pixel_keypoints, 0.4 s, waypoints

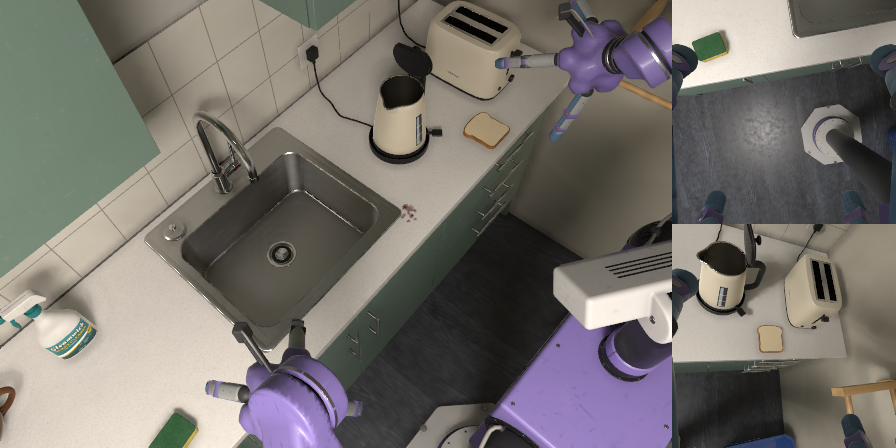R 432 -325 1060, -19 -25 95, 98 -11 17, 195, tips 0 -109 179, 147 0 157, 0 109 179, -147 0 157. L -78 265 815, -14 28 95, 13 -95 29, 195, tips 0 110 179, 110 0 179, 0 -110 179, -110 0 179. Camera 1262, -7 -52 -85

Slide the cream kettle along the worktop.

R739252528660259528743252522t500516499i499500500m500480499r501500500 L447749533459637522439846543
